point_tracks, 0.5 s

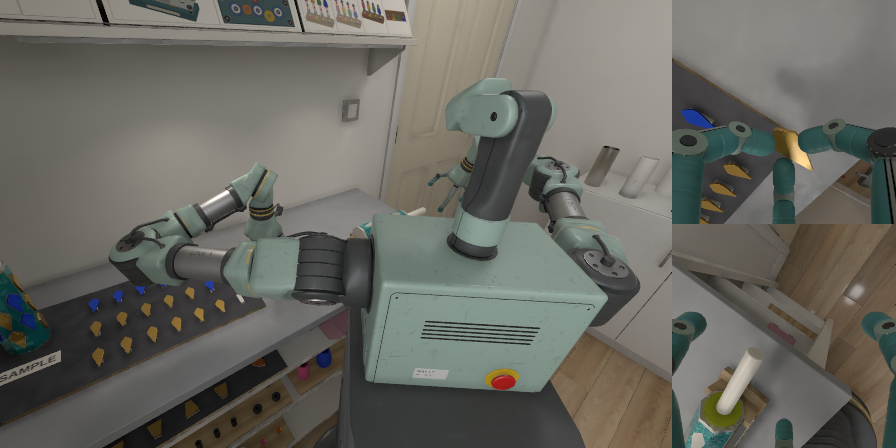R 417 -104 1176, -27 61 74, 54 73 -41, 138, tips 0 -77 147, 67 39 147, -67 39 147. L -193 103 848, -5 84 53, 98 -6 19, 20, tips 0 21 133, 14 -9 133, -14 -8 133. Base. Camera 659, 5 -84 -54
0: (461.8, 173.0, 1.087)
1: (429.9, 181.9, 1.208)
2: (458.4, 210.8, 1.144)
3: (0.000, -0.077, 0.147)
4: (0.067, 0.039, 0.147)
5: (-0.067, 0.039, 0.147)
10: (262.0, 223.6, 0.784)
11: (272.7, 259.6, 0.852)
12: (257.9, 260.8, 0.845)
13: (0.000, 0.021, 0.133)
14: (0.014, -0.009, 0.133)
15: (-0.014, -0.008, 0.133)
base: (0.000, 0.000, 0.000)

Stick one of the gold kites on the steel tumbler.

0: (461.8, 173.0, 1.087)
1: (430.0, 182.0, 1.208)
2: (458.3, 210.7, 1.144)
3: (0.000, -0.077, 0.146)
4: (0.066, 0.039, 0.146)
5: (-0.066, 0.038, 0.146)
10: (301.7, 201.6, 0.828)
11: (306.3, 238.5, 0.891)
12: (298.1, 237.3, 0.895)
13: (0.000, 0.015, 0.129)
14: (0.013, -0.005, 0.131)
15: (-0.013, -0.005, 0.131)
